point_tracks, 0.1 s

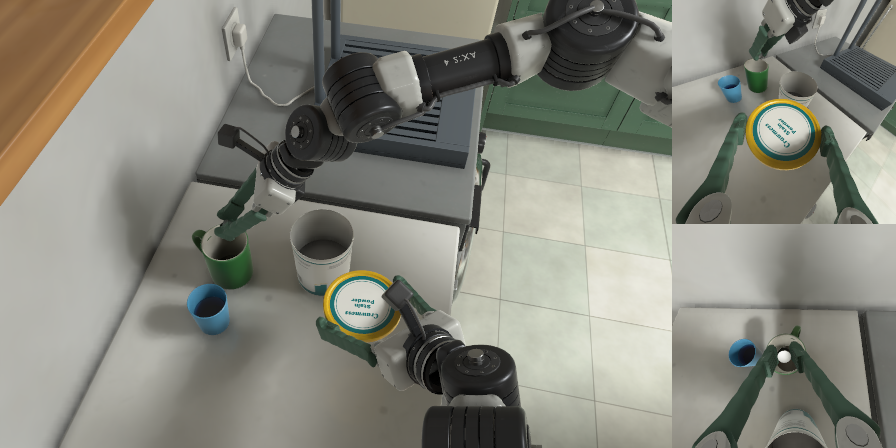R -173 -1 904, -62 47 63, 0 -80 60, 19. L 40 117 782, -42 -21 88, 85 -41 31, 111. Camera 865, 0 -61 -80
0: (267.9, 183.6, 0.829)
1: (225.7, 232.0, 0.892)
2: (228.5, 212.8, 0.916)
10: (410.7, 341.7, 0.676)
11: (402.4, 286.3, 0.802)
12: (323.0, 330.0, 0.761)

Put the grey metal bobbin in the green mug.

0: (263.4, 185.4, 0.832)
1: (223.8, 232.1, 0.899)
2: (226.0, 217.2, 0.917)
10: (410.6, 342.0, 0.676)
11: (399.5, 288.1, 0.801)
12: (326.0, 328.6, 0.762)
